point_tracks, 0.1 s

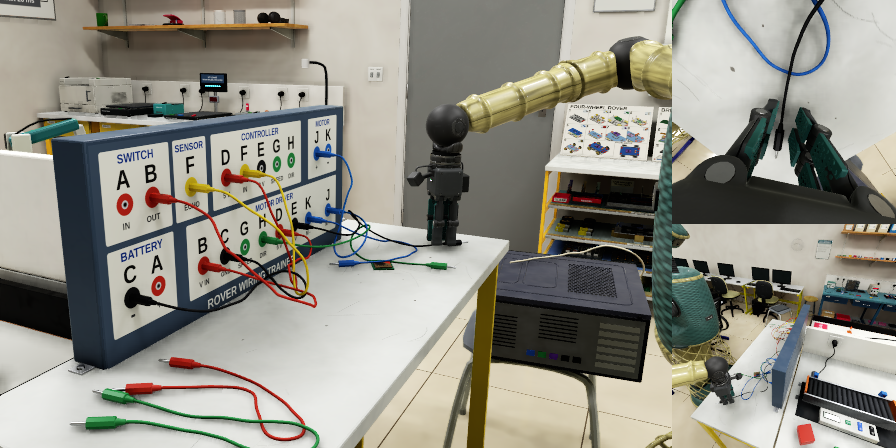R 225 22 1331, -1 97 25, -12 -25 96, 25. Camera 1233, 1 -97 -25
0: (443.5, 177.9, 1.301)
1: (443.5, 236.4, 1.309)
2: (437.5, 230.6, 1.353)

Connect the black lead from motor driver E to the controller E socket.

0: (444.3, 181.5, 1.303)
1: (444.4, 239.8, 1.312)
2: (438.2, 234.0, 1.355)
